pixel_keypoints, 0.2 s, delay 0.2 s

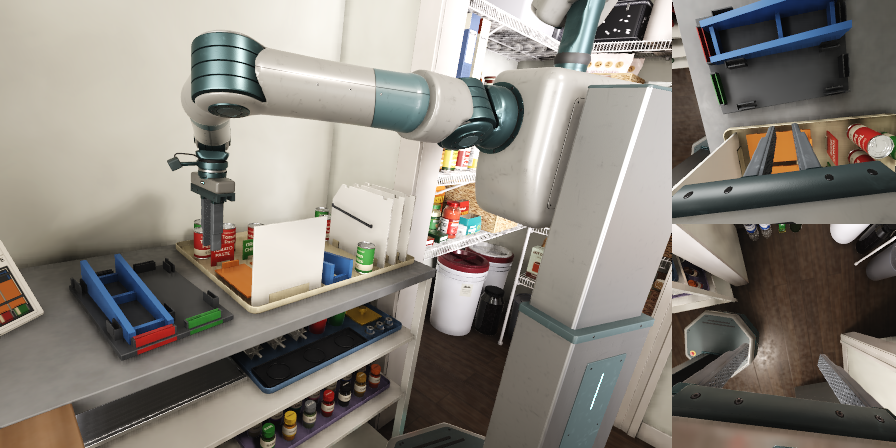R 799 28 1293, -10 95 29, 92 -3 40, 128. L -305 46 927, -10 95 28, -70 -27 66, 29. Base. Camera 467, 10 -95 -29

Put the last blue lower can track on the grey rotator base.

R741460500716512500745510500 L422458576415519573425527574 B500500500
